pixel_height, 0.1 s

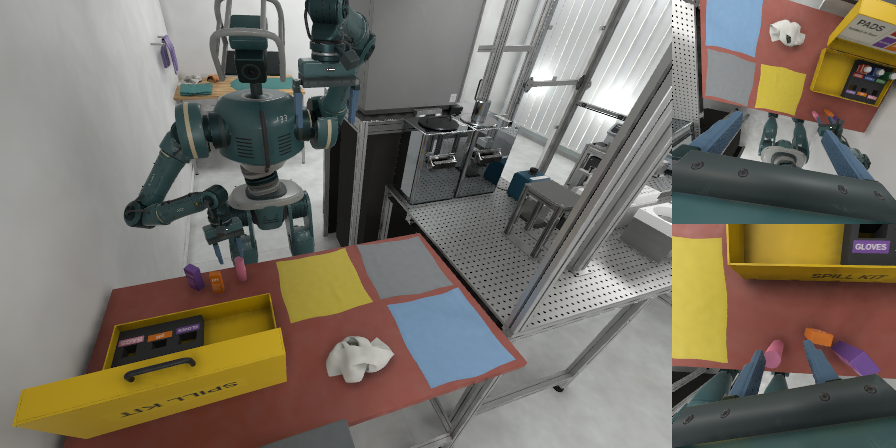R -317 712 752, 12 98 -18, -84 0 -54, 54. L -13 237 701, 0 100 0, -95 0 -31, 110. Base. Camera 843, 2 60 80, 100 -4 0

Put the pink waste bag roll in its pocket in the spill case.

R233254125500500500500 L325118606
